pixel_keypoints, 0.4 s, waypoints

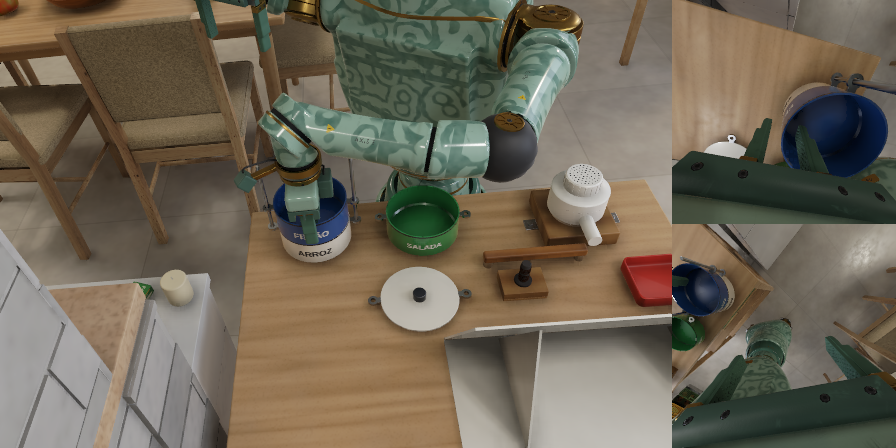R -173 -329 1010, 10 68 73, -84 -33 42, 110. L -41 5 955, 10 68 72, -3 -72 69, 34. Base. Camera 788, -10 -68 -73

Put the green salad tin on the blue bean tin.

R385128500430229500374208500 L510387458517456463517491462 B500500500
